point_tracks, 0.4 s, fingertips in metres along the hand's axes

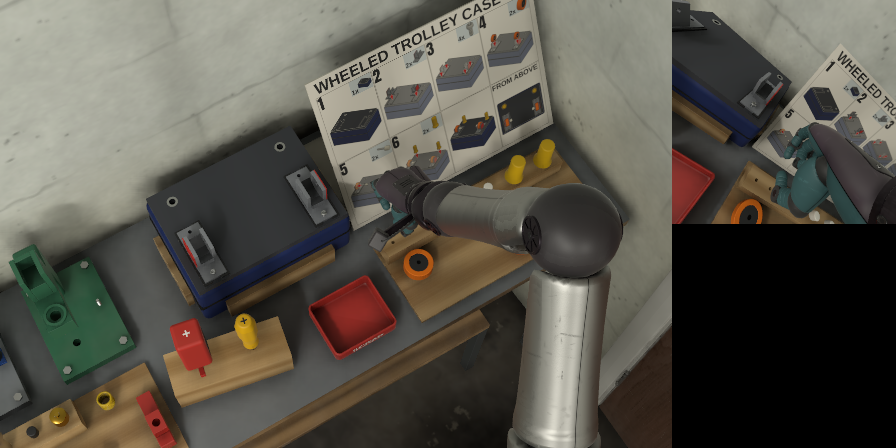R 92 -13 1604, 2 42 91, -52 -77 37, 9, tips 17 30 107, 18 64 108, 6 43 74, -10 41 66, -21 39 59. Base. Camera 2330, -1 -42 -91
0: (394.3, 180.6, 1.496)
1: (396.9, 222.0, 1.599)
2: (387.2, 208.1, 1.610)
3 thumb: (0.017, 0.030, 0.107)
4 index: (0.018, 0.064, 0.108)
5 middle: (0.006, 0.043, 0.074)
6 ring: (-0.010, 0.041, 0.066)
7 little: (-0.021, 0.039, 0.059)
base: (0.000, 0.000, 0.000)

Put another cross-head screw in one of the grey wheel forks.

0: (430.4, 181.8, 1.547)
1: (431.7, 220.2, 1.651)
2: (418.2, 209.6, 1.660)
3 thumb: (0.017, 0.030, 0.106)
